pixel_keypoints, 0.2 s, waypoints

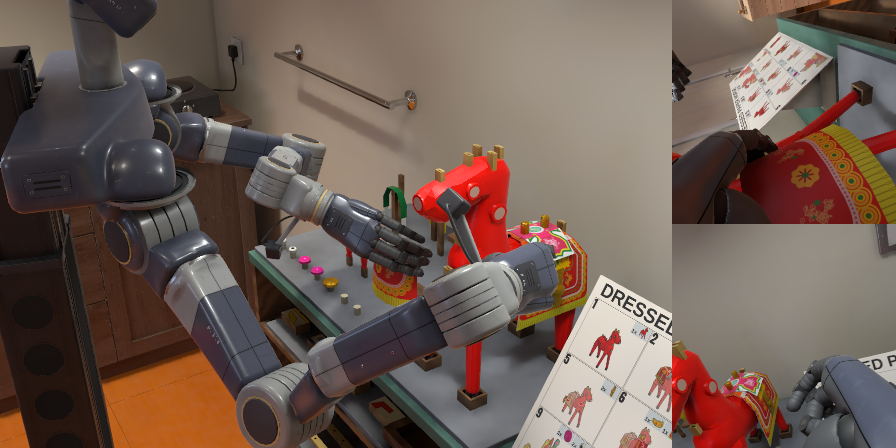R 203 54 1003, -14 9 99, 95 -26 15, 20, tips 17 23 106, 17 72 107, 6 44 74, -10 40 66, -21 39 60. L 106 41 1300, 83 22 51, -39 -43 81, 96, tips 15 20 118, 21 -115 118, 4 -107 124, -13 -113 118, -28 -105 102. Base. Camera 832, -4 -90 -44

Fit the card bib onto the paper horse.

R696557501644569500675556501t500500500i500501500m500500500r500500500l500500500 L520539467562538472599588471t499497501i500505502m500502501r500501500 B500501499
